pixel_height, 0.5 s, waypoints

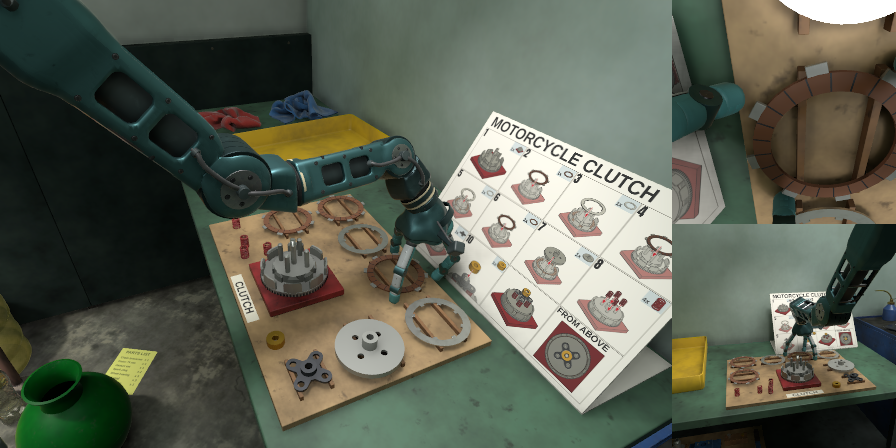R 158 517 610, 0 100 0, -99 0 12, 115, tips 0 -36 151, 70 40 153, -70 40 153. Base. Camera 546, 1 56 83, 100 -1 0

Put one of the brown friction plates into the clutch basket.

R415271029500500500481t500499501i487493503m510495502 B500500500
